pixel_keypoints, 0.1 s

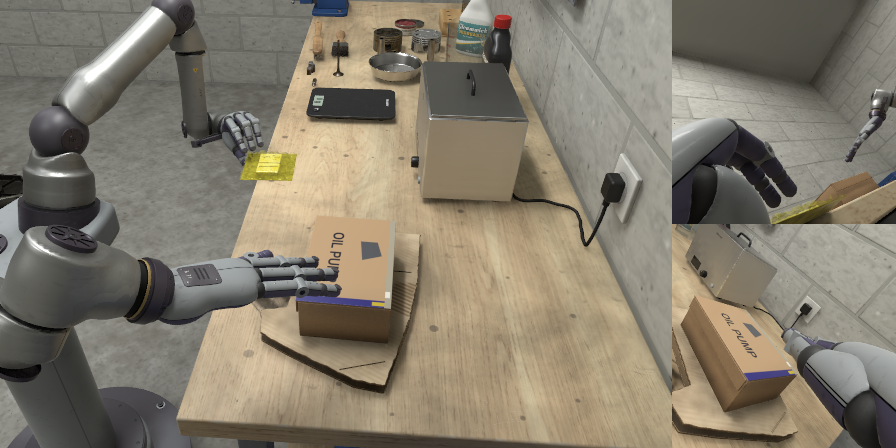R -106 129 695, 24 69 68, 85 -49 20, 34, tips 61 114 82, 34 160 104, 6 171 110, -22 160 106. L -198 -153 1266, 43 76 -48, -12 58 81, 36, tips 16 -26 136, 25 -78 138, 5 -78 137, -14 -79 134. Camera 1536, 0 -80 -60

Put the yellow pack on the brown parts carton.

R375562500391676499434637501t500500499i500500501m500500500r500499500 L392343500410410501410382498t500501500i500500500m500500500r500500500
